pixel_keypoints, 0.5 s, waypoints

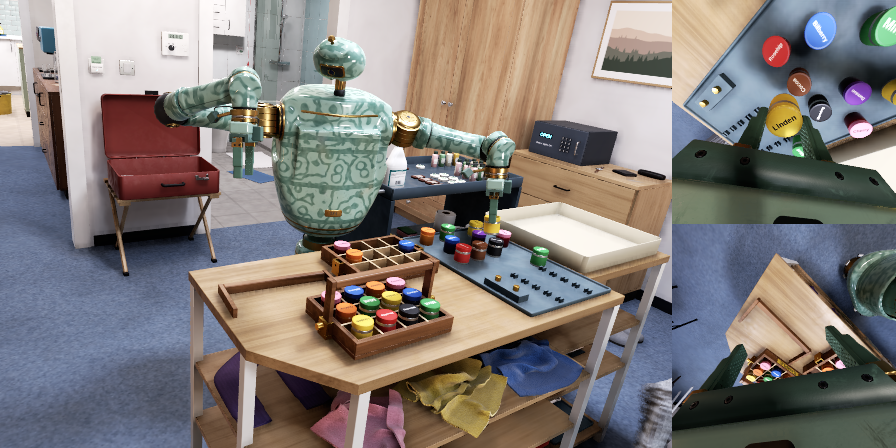R -230 -130 1275, -4 99 16, 5 -16 99, 110. L 469 -20 1527, -1 97 23, 33 -22 92, 44. Base. Camera 617, 10 -93 -35

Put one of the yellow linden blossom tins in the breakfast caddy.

R408348500401423500413419500 L621430454612490451621496454
